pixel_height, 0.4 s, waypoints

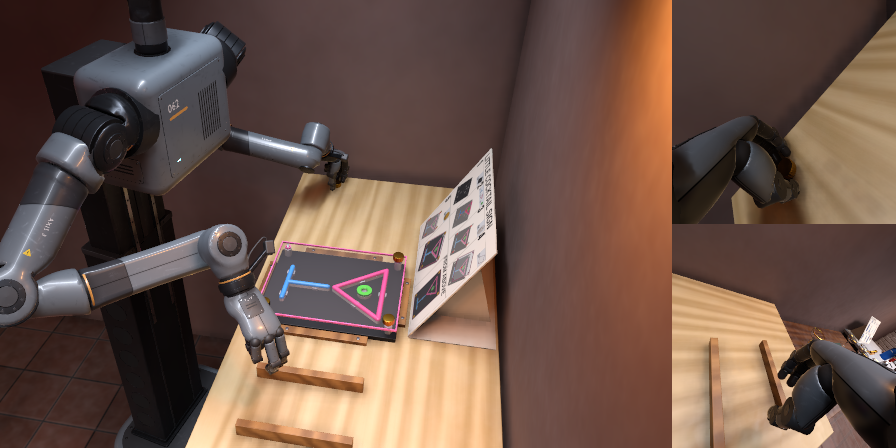R -117 864 775, 1 100 2, 56 1 -83, 38, tips 17 19 123, 26 74 124, 6 74 125, -13 40 66. L 14 990 1569, 0 100 -1, -43 -1 -90, 33, tips 17 -22 124, 26 -72 125, 6 -71 124, -13 -40 67. Base. Camera 1006, 1 59 81, 100 -1 0

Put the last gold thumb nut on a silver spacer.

R267352142500500500499t500500500i500500500m500500500r500500500 L336181014500500500477t501493500i499508500m500507500r500500500
